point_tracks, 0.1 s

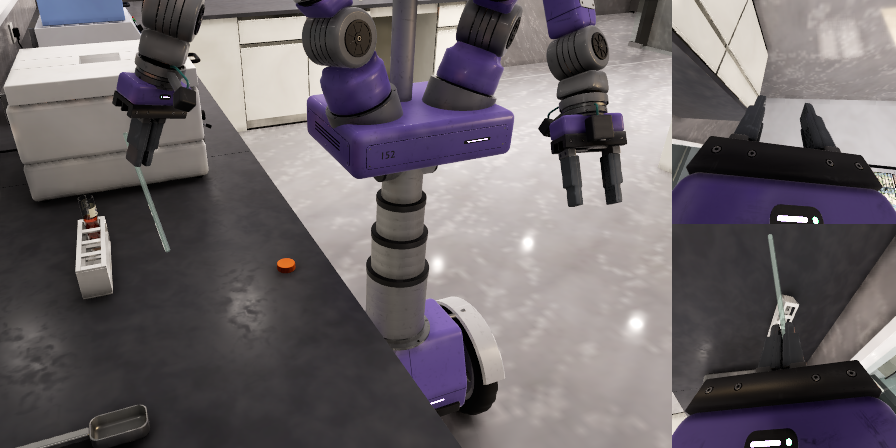R -300 -104 862, -35 84 42, -60 14 -78, 6. L 390 -41 852, 7 99 -10, 99 -6 8, 50. Camera 588, -1 -87 -49
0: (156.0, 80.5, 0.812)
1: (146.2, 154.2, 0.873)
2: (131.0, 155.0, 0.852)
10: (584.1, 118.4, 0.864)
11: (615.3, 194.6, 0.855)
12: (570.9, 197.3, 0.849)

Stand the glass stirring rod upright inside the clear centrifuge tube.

0: (146.1, 70.6, 0.827)
1: (129.2, 138.9, 0.890)
2: (116.3, 139.9, 0.870)
